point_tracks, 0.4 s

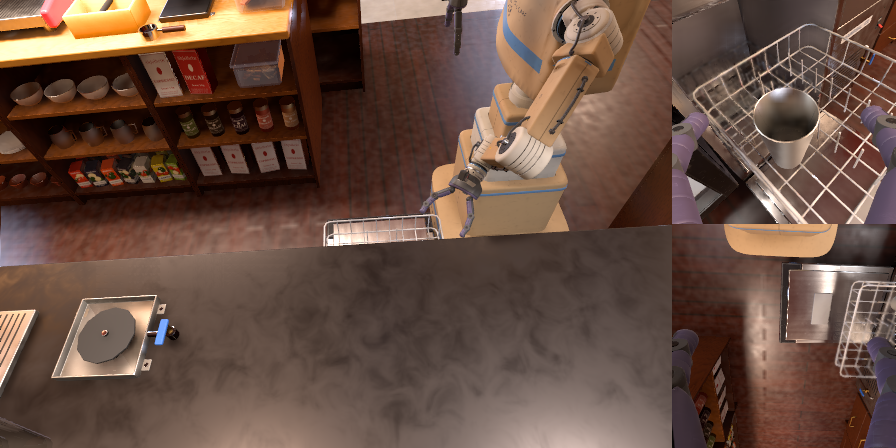R 328 -533 1180, 10 60 80, 1 80 -60, 126, tips 0 -74 146, 0 74 147. L 308 -10 1197, -55 83 4, -73 -50 47, 118, tips 0 67 146, 0 -67 147. Camera 1646, -10 -60 -79
0: (456.7, -9.6, 1.085)
1: (446.8, 21.4, 1.224)
2: (455.8, 48.7, 1.136)
3: (0.000, -0.074, 0.146)
4: (0.000, 0.074, 0.147)
10: (465.8, 184.3, 1.192)
11: (422.4, 207.8, 1.230)
12: (463.3, 231.7, 1.165)
13: (0.000, 0.067, 0.146)
14: (0.000, -0.067, 0.147)

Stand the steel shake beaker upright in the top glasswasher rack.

done
